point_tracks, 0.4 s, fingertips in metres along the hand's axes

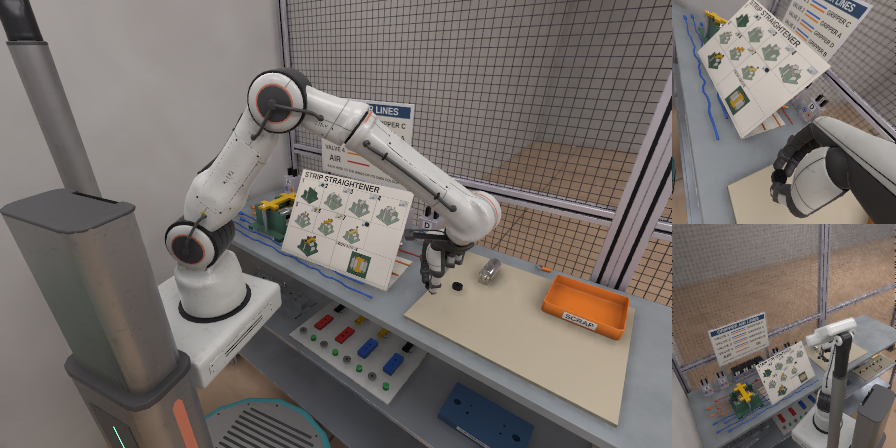R 250 151 888, 0 89 46, 8 -46 89, 19, tips 21 46 176, 33 85 178, 9 86 178, -15 60 80, -31 59 72. Base. Camera 640, -2 -89 -45
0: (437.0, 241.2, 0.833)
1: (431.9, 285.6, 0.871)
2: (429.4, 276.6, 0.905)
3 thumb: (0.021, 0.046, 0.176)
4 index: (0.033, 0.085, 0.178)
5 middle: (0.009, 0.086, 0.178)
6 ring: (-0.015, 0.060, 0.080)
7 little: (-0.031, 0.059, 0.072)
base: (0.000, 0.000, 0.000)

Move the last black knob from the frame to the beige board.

0: (475.2, 259.1, 0.804)
1: (468.1, 302.3, 0.848)
2: (466.1, 296.3, 0.868)
3 thumb: (0.024, 0.064, 0.170)
4 index: (0.032, 0.075, 0.175)
5 middle: (0.008, 0.077, 0.175)
6 ring: (-0.015, 0.061, 0.080)
7 little: (-0.030, 0.059, 0.073)
